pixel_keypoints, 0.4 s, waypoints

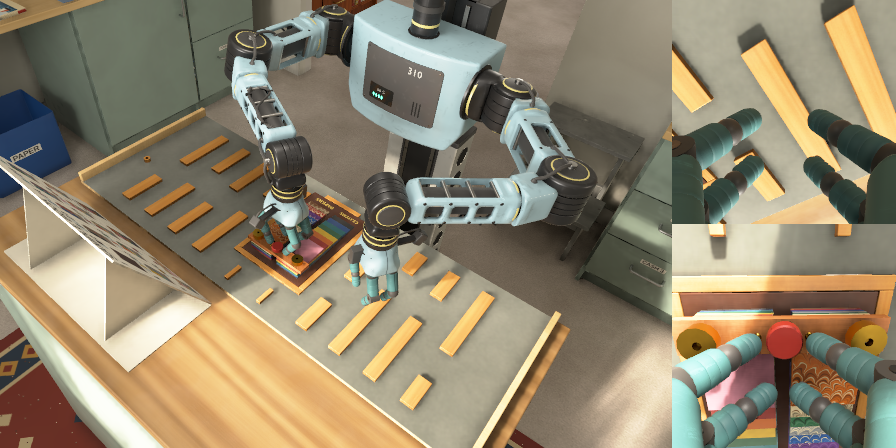R -106 32 1080, -11 67 73, -78 -51 36, 28, tips 18 -22 130, 19 22 131, -19 11 127, -19 -13 127. L 63 117 966, -7 70 72, 35 69 -64, 29, tips 18 23 131, 19 -22 131, -19 -22 131, -19 22 131. Base. Camera 862, 6 -70 -71

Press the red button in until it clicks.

R449451489455521491439506489t500503501i500496501m500503504r500498504 L541528500537606502529580498t500500500i500500500m500500500r500500500 B500500500
